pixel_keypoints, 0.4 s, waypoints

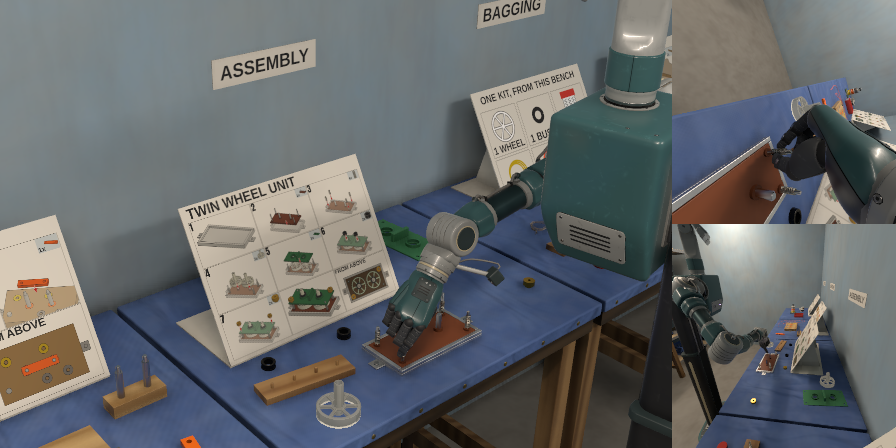R 121 222 1649, -33 79 51, -34 40 -85, 1, tips 16 34 124, 17 56 126, 7 44 69, -10 41 61, -22 40 55. Base. Camera 980, 1 -89 -45

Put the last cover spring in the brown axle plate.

R591609500566681499564688502t500502500i500499500m500500500r500500500l500500500 B500500500
